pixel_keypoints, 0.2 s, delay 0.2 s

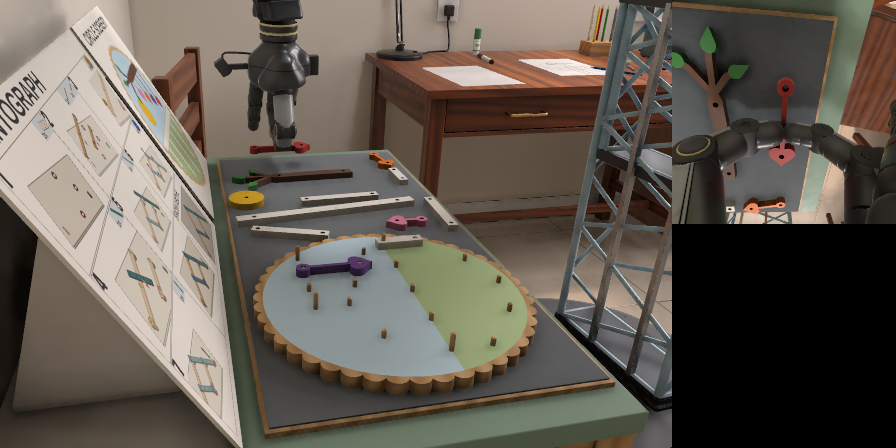R -97 -135 1054, -4 89 46, -24 -45 86, 0, tips 0 -12 158, 30 112 167, 0 9 160, -30 112 167. Camera 1123, 2 -91 -42

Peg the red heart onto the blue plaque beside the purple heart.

R455256460447368457445362458t500503498i500500500m500496498r500498501
